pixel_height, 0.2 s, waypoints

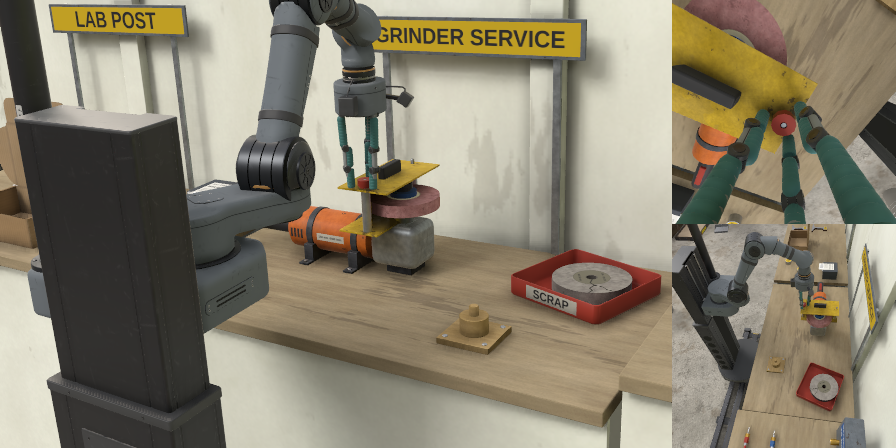R 23 531 1766, 0 100 0, 60 1 -80, 38. Camera 753, -2 33 94, 100 6 0

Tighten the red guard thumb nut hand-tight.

R364178222500500500500
